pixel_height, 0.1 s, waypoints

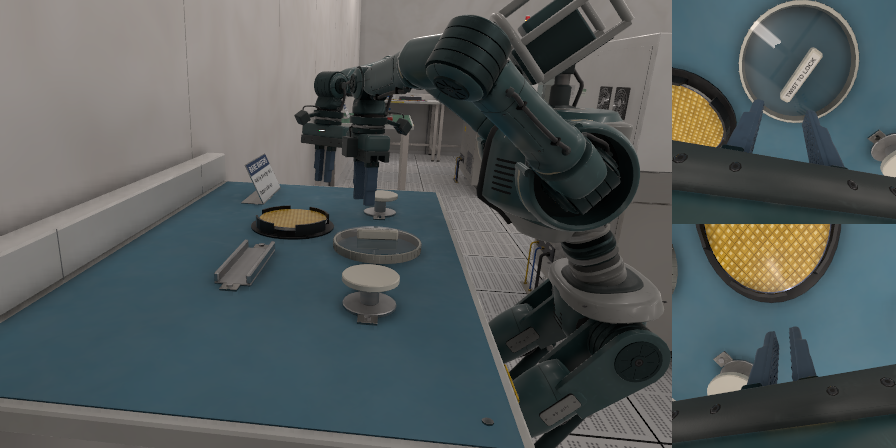R -24 230 1152, -6 99 -8, -87 -2 49, 14. L 60 223 933, -2 100 -2, 31 -1 -95, 44. Base. Camera 326, 1 29 96, 100 -3 0

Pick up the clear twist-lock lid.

R326175096494512501500 L376197101502538498500 B500500500
